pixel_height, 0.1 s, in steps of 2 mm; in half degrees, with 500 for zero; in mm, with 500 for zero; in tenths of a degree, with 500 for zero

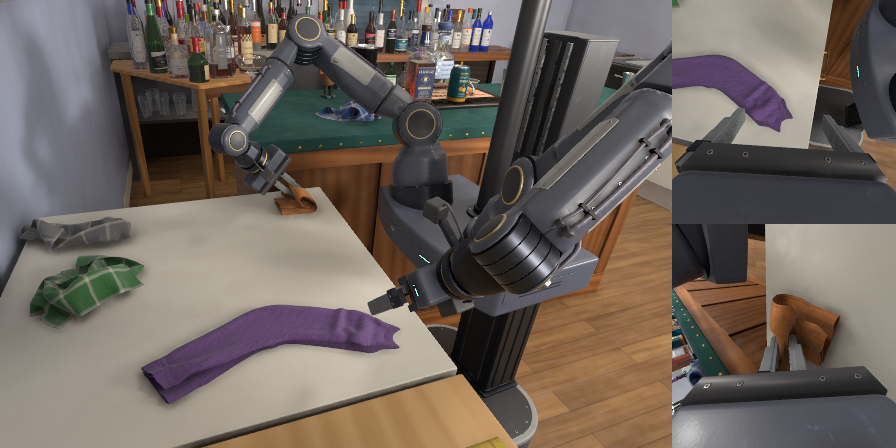R -89 473 1012, 60 70 40, -58 72 -38, 12. L 128 413 522, -33 74 58, 87 0 50, 110. Base. Camera 1301, 2 49 87, 100 -4 0

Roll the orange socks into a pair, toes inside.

R290192410505499493494 L407294444500500500500
